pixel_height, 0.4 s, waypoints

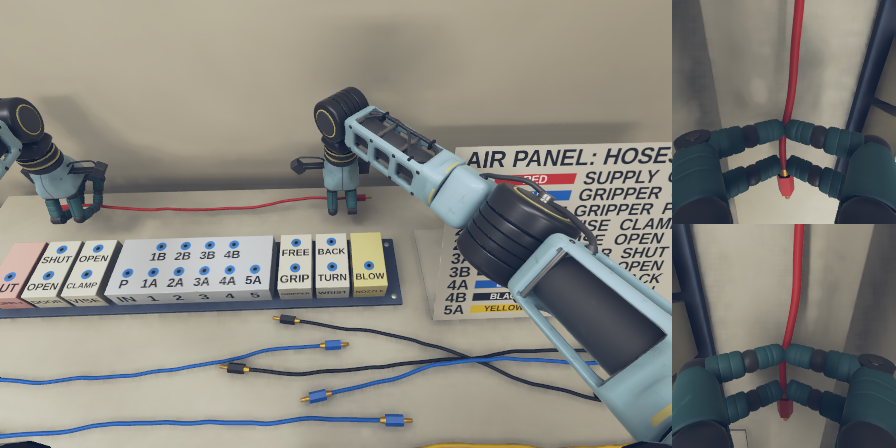R 9 544 441, 0 100 0, -8 0 100, 0, tips 19 -6 108, 19 7 108, -19 8 108, -19 -8 108. L -501 540 418, -1 100 0, 7 0 -100, 0, tips 19 7 108, 19 -7 109, -19 -9 109, -19 9 109. Base. Head 0 54. Camera 573, 0 81 58, 100 0 0

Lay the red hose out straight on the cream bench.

R339182091500500500500t500511490i500482484m500482482r500518484 L073190092500500500500t500488489i500518483m500519482r500481482 B501499500
